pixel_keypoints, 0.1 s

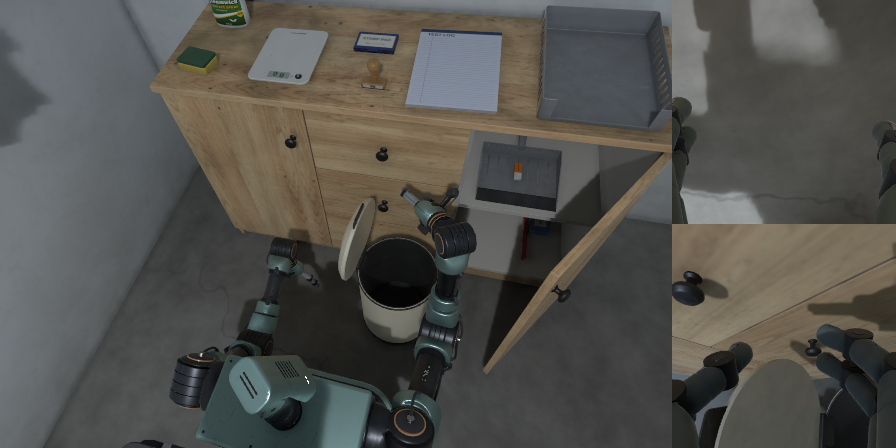R 207 -70 1139, -20 -45 87, 81 43 41, 46, tips 0 -32 145, 12 31 147, -12 31 147. L -143 205 1598, 10 54 84, 96 17 -23, 126, tips 0 75 145, 12 -74 147, -12 -74 147. Camera 1568, -10 -54 -84

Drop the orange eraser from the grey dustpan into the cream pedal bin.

R613487513588452517607464509t500505499i500496499m500496499 L454560500
